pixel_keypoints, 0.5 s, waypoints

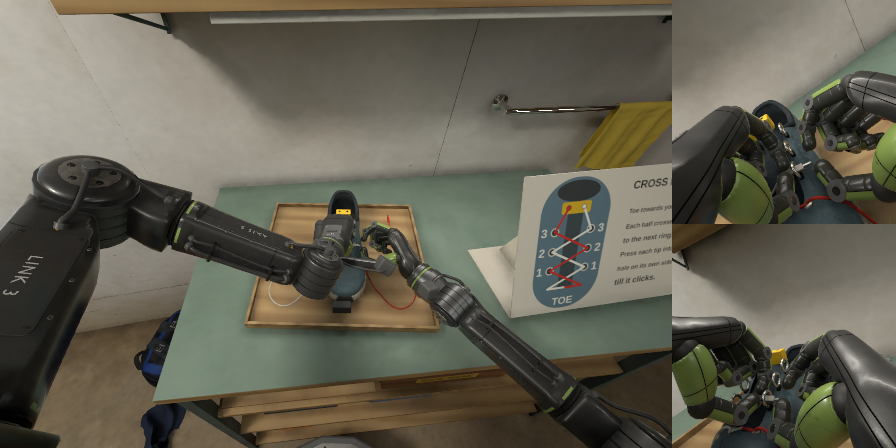R 53 47 633, -88 0 47, 12 -97 22, 3, tips 17 34 106, 18 60 108, 6 43 74, -10 40 66, -22 39 59. L 26 45 637, 16 36 92, -7 93 -35, 0, tips 18 -37 107, 20 -53 108, 7 -45 63, -10 -43 56, -22 -41 51. Base. Camera 573, 0 -71 -71

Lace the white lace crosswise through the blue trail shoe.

R569535505516535510517524508t500500500i499500499m500500500r500500500l501500500 L502500500510537498511520502t502489494i501510493m500500501r500500500l500500500 B500500500
